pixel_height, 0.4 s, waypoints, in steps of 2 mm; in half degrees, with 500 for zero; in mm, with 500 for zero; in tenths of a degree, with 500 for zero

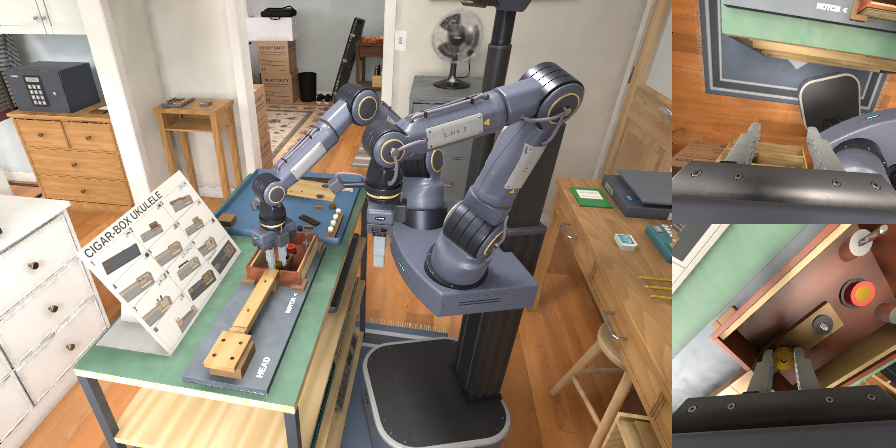R -170 694 965, 0 100 0, 73 0 68, 24. L 80 490 719, 0 100 0, 16 0 99, 58. Base. Camera 1606, -1 51 86, 100 2 0

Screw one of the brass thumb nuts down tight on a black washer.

R276262455501608499492 L379250558 B500500500
